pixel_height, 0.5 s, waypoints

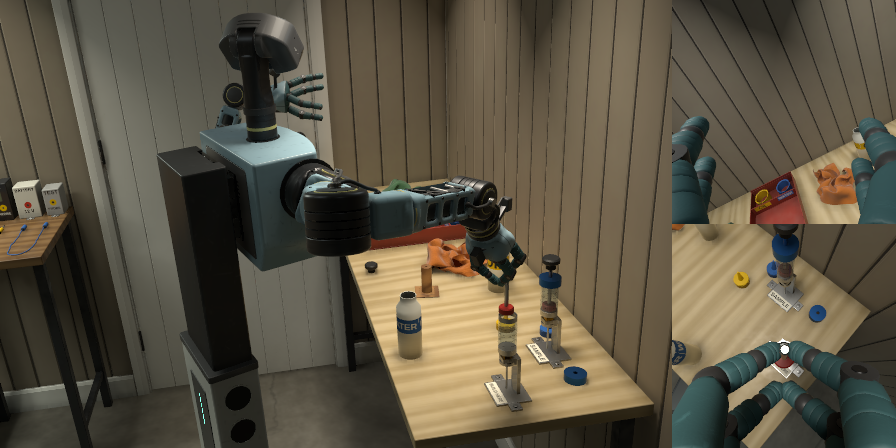R 271 609 1191, 34 86 39, 76 0 -65, 2, tips 18 -9 131, 19 10 132, -19 4 131, -19 -7 131. L -77 387 1862, 100 7 -1, -4 43 -90, 112, tips 19 66 131, 19 -66 131, -19 -66 131, -19 66 131. Base. Camera 902, -3 38 93, 100 8 0

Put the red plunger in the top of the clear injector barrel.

R503276280500500499498t500510496i502481491m500485492r500514493 L317096515
